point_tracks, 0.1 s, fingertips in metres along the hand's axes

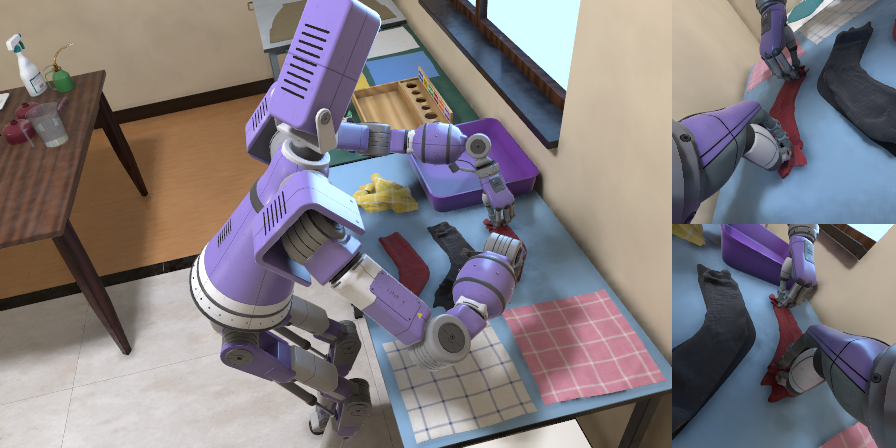R 426 133 1437, 13 74 66, 45 -64 62, 0, tips 17 45 121, 22 58 126, 4 55 124, -12 52 122. L 448 -5 1587, 17 74 65, -38 -56 74, 0, tips 17 -46 121, 22 -58 126, 4 -53 123, -12 -52 122. Base. Camera 1876, -13 -74 -66
0: (505.0, 241.3, 1.357)
1: (500.9, 277.7, 1.431)
2: (503.0, 272.3, 1.443)
3 thumb: (0.017, 0.045, 0.121)
4 index: (0.022, 0.058, 0.126)
5 middle: (0.004, 0.055, 0.124)
6 ring: (-0.012, 0.052, 0.122)
10: (494.8, 188.0, 1.508)
11: (492.2, 219.2, 1.594)
12: (496.4, 223.1, 1.579)
13 thumb: (0.017, -0.046, 0.121)
14 index: (0.022, -0.058, 0.126)
15 middle: (0.004, -0.053, 0.123)
16 ring: (-0.012, -0.052, 0.122)
base: (0.000, 0.000, 0.000)

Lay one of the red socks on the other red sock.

0: (504.0, 240.7, 1.356)
1: (499.7, 277.5, 1.428)
2: (501.8, 272.0, 1.441)
3 thumb: (0.018, 0.065, 0.111)
4 index: (0.020, 0.040, 0.118)
5 middle: (0.004, 0.048, 0.121)
10: (493.7, 187.4, 1.506)
11: (491.0, 218.6, 1.592)
12: (495.1, 222.6, 1.578)
13 thumb: (0.018, -0.066, 0.111)
14 index: (0.020, -0.039, 0.117)
15 middle: (0.004, -0.049, 0.121)
16 ring: (-0.012, -0.051, 0.122)
